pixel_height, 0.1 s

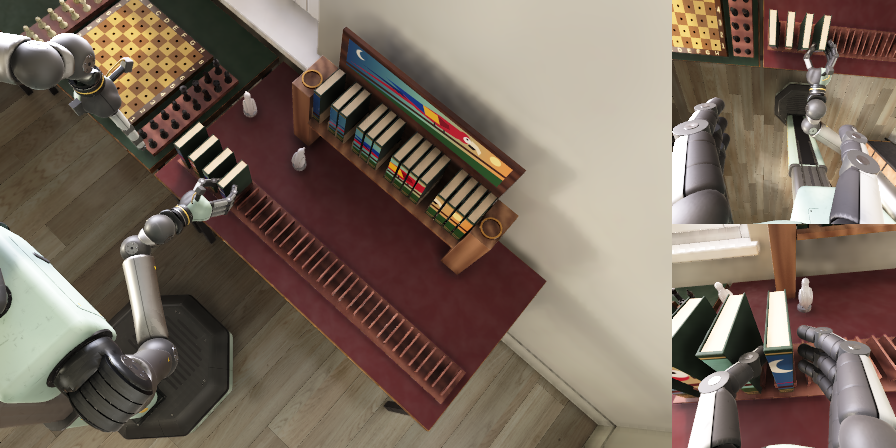R -238 1430 555, 61 42 67, 74 0 -67, 32, tips 0 -26 145, 23 24 147, 0 24 147, -23 24 147. L -416 1045 552, 0 100 0, 74 0 -67, 126, tips 0 76 145, 23 -74 147, 0 -74 147, -23 -74 147. Base. Camera 1552, 6 95 30, 100 -6 0

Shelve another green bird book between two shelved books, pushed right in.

R223187122500500500495t500503501i500496500m500496500r500496500 L114121507500500500500 B500500500
